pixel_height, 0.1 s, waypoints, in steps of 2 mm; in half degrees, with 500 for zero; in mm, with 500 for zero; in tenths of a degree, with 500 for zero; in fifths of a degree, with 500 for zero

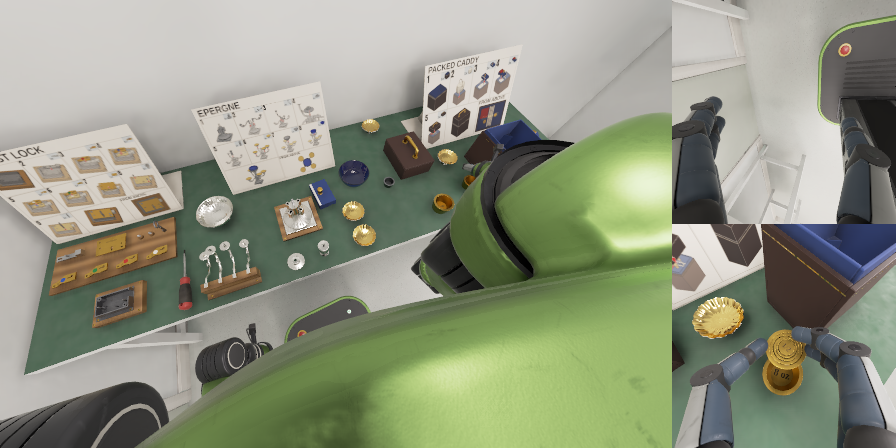R 525 649 547, 33 64 69, 94 -15 -30, 32, tips 0 -26 145, 12 17 144, -12 29 146. L -241 780 -79, -30 93 -19, 92 34 19, 126, tips 0 75 145, 12 -74 147, -12 -74 147. Base. Head -25 64. Camera 1534, 0 90 44, 100 0 0

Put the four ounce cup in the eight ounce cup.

R476172436500500500485t500510497i500500500m500485496 L254362377500500499500 B500501500 E501500
